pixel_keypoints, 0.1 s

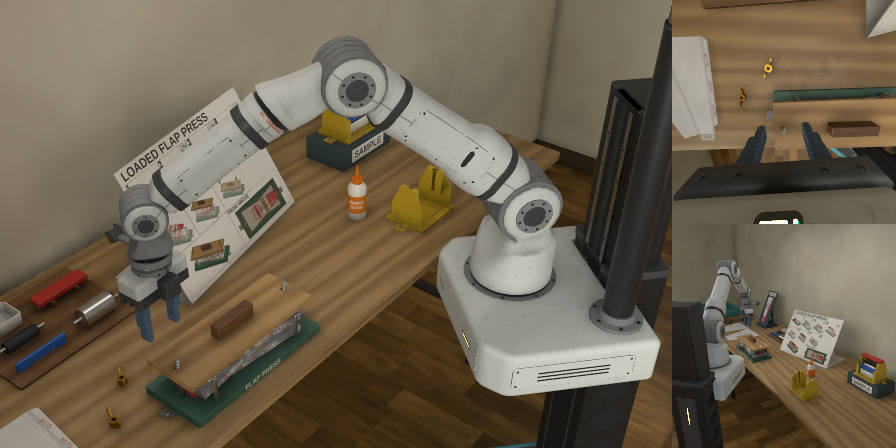R -292 166 1484, 0 82 57, 58 -47 67, 51. Base. Camera 1943, 0 -82 -57

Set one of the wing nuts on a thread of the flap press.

R280594481278693485303664480 B500500500
